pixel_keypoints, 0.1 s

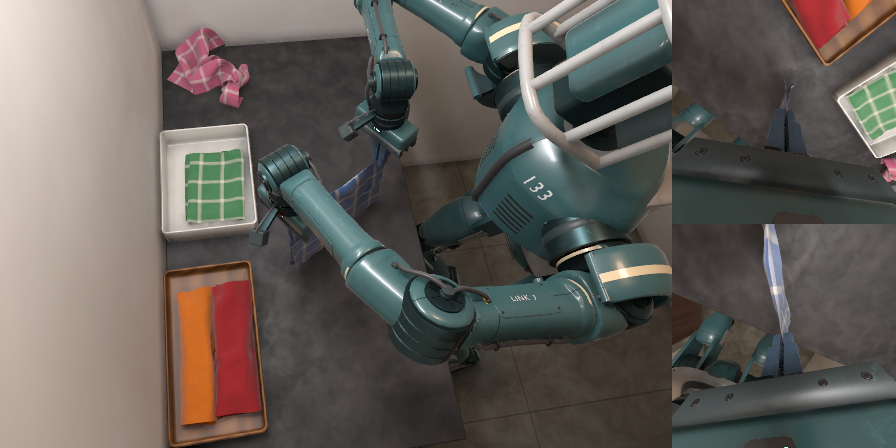R 86 -129 1016, -3 49 87, -71 -63 32, 3. L -73 15 941, 1 44 90, -71 -63 32, 2. Camera 1063, 6 -42 -91

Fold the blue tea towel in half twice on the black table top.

R545333503545399502533388503 L460470496463514495470521497
